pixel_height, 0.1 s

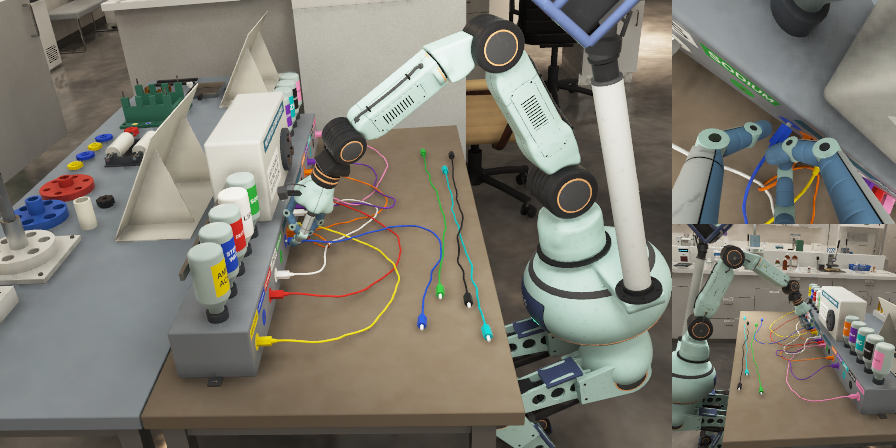R -154 705 1293, -51 86 8, -6 -12 99, 21, tips 0 -23 146, -10 -6 127, -17 11 147. Base. Camera 767, -4 47 88, 100 9 0

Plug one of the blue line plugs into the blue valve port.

R295233063501499500500t500501500i500500500m500500500 B500500500
